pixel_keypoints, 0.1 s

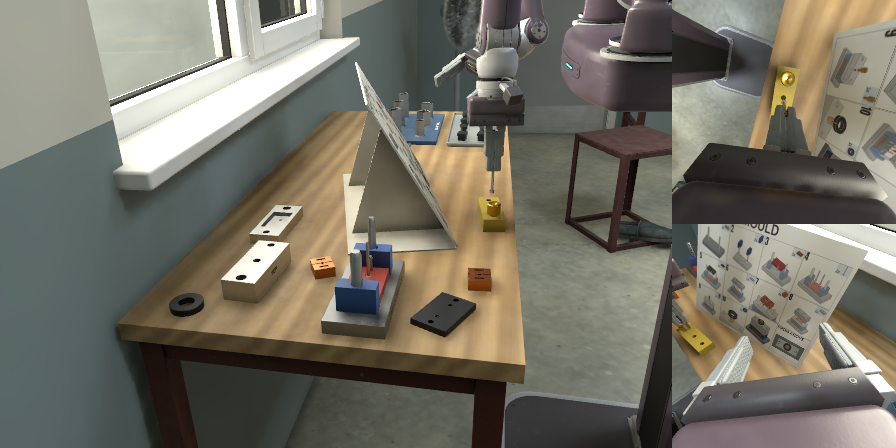R 263 -296 1273, -78 60 -16, -56 -56 61, 94. L 293 -112 1080, 4 96 29, -99 0 13, 3. Base. Camera 471, -6 -91 -41

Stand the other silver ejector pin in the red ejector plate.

R658253500636315500601282500 L658310500649408499659408500 B500500500
